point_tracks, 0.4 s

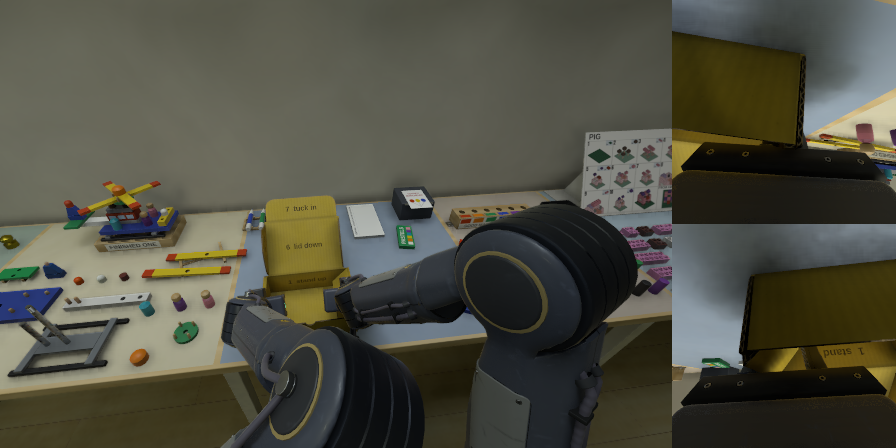R 21 180 707, -9 19 98, -99 8 -10, 45. L -172 202 695, -8 16 98, -98 15 -10, 11. Base. Camera 613, 0 -79 -61
0: (349.6, 297.6, 0.590)
1: (355.8, 292.7, 0.710)
2: (330.3, 295.5, 0.704)
10: (256.2, 311.0, 0.577)
11: (259.6, 305.0, 0.693)
12: (272.1, 302.8, 0.696)
base: (0.000, 0.000, 0.000)

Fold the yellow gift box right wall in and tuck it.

0: (356.3, 296.1, 0.595)
1: (354.5, 292.2, 0.714)
2: (343.5, 293.3, 0.711)
10: (258.9, 319.4, 0.582)
11: (262.7, 310.8, 0.699)
12: (274.5, 309.6, 0.702)
